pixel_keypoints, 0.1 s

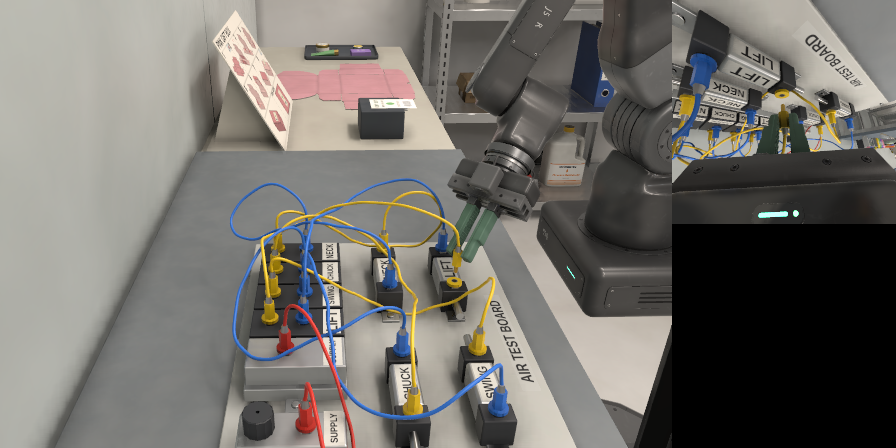R 172 35 847, -48 87 -13, 74 32 -60, 12. Base. Camera 524, 0 -88 -47

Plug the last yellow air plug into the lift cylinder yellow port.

R662428502617536497629544506 B500500500
